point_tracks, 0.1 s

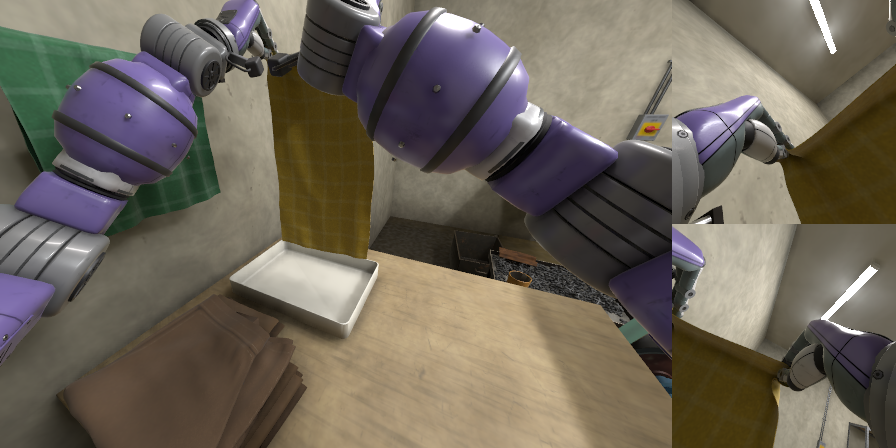R 39 -316 391, 24 -18 95, 6 -98 -20, 0, tips 14 45 121, 17 55 125, 3 52 124, -13 49 122. L -131 -353 459, 25 -17 95, -6 98 19, 0, tips 9 -44 123, 21 -45 124, 3 -54 128, -12 -47 122. Base. Head 7 26. Camera 443, 0 -90 -43
0: (343.0, -15.9, 0.276)
1: (356.9, 48.5, 0.393)
2: (357.8, 35.4, 0.389)
3: (0.014, 0.045, 0.121)
4: (0.017, 0.055, 0.125)
5: (0.003, 0.052, 0.124)
6: (-0.013, 0.049, 0.122)
10: (230.4, 6.6, 0.344)
11: (270.8, 56.0, 0.460)
12: (270.9, 44.9, 0.457)
13: (0.009, -0.044, 0.123)
14: (0.021, -0.045, 0.124)
15: (0.003, -0.054, 0.128)
16: (-0.012, -0.047, 0.122)
base: (0.000, 0.000, 0.000)
head: (0.119, 0.449)

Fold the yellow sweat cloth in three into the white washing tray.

0: (339.5, -2.3, 0.291)
1: (353.2, 56.6, 0.408)
2: (354.1, 44.2, 0.404)
3: (0.019, 0.066, 0.111)
4: (0.020, 0.036, 0.117)
5: (0.004, 0.046, 0.121)
10: (232.4, 16.1, 0.359)
11: (270.9, 62.1, 0.476)
12: (271.1, 51.5, 0.472)
13: (0.019, -0.074, 0.108)
14: (0.019, -0.030, 0.116)
15: (0.005, -0.041, 0.120)
16: (-0.012, -0.048, 0.122)
